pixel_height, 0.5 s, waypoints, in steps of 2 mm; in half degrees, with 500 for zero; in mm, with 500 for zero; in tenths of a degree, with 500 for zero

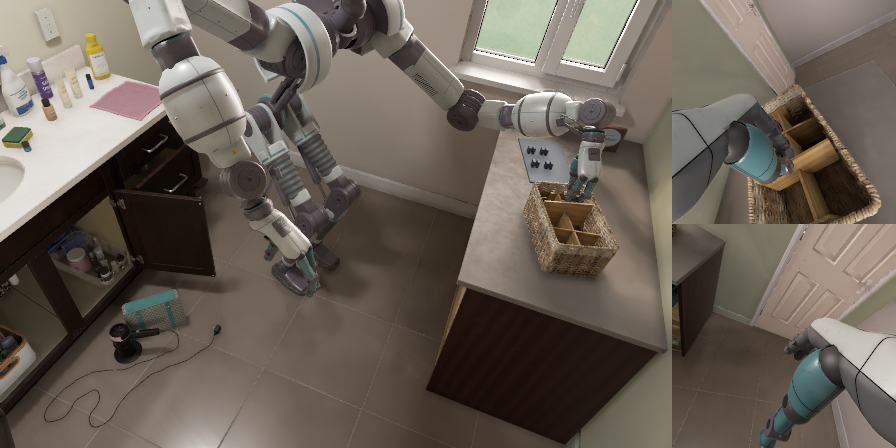R -53 867 730, 0 100 0, 78 0 -62, 119, tips 21 -14 152, 30 130 154, 6 130 155. L 798 927 1136, 0 100 0, 5 0 100, 0, tips 22 -48 153, 30 -66 155, 6 -66 155. Base. Camera 1758, 4 70 72, 100 -6 0

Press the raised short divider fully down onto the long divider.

R290270446t500500500i500500500 L566201398500500500501t501487496i499510497m500505498 B500500500
